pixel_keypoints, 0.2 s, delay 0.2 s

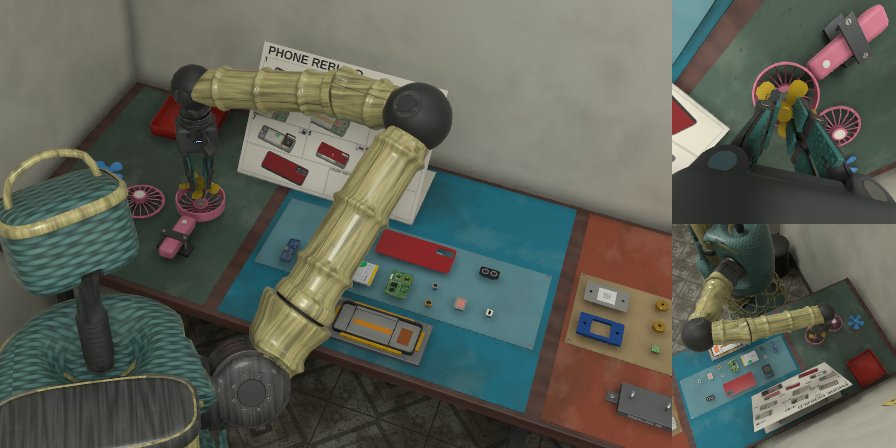R -288 -101 1913, -5 71 70, -98 11 -18, 18. Base. Camera 1388, 6 -71 -70

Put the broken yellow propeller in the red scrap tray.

R354316527363382525353383527 B500500500
